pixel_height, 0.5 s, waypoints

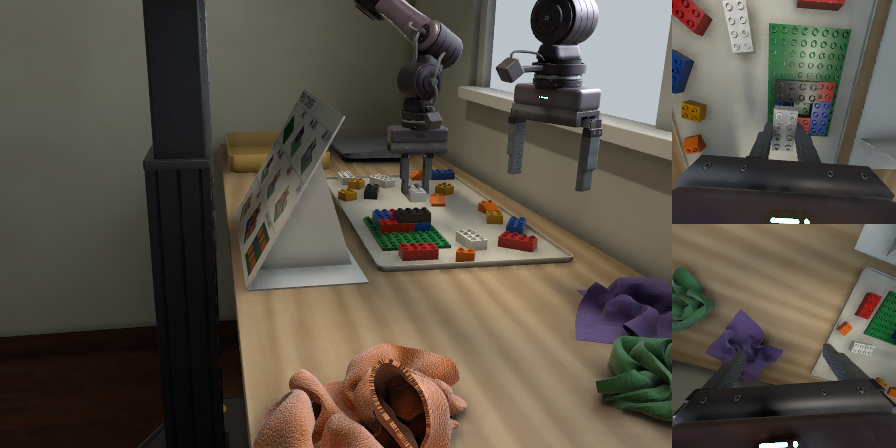R 298 200 907, -1 100 0, -54 -1 84, 110. L 159 311 1275, 0 100 0, -99 0 -12, 30. Base. Camera 394, 0 29 96, 100 -1 0

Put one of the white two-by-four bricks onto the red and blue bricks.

R546172195 L415189079500498500470 B500500500
